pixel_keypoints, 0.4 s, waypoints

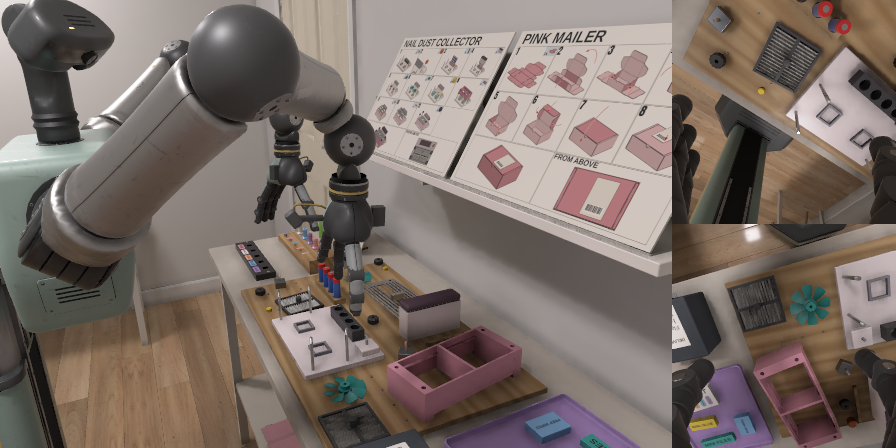R 17 99 837, -2 95 32, -20 -31 93, 107, tips 0 -63 145, 23 101 130, 0 61 147, -23 101 130. L -110 -10 1209, -1 97 25, 82 15 -56, 126, tips 0 76 145, 23 -74 147, 0 -74 147, -23 -74 147. Base. Camera 614, -4 -95 -32

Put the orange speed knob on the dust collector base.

R532494521521619540524576510t500510500i500502499m500482500r500502499 L441434568475504593416511519 B500500500
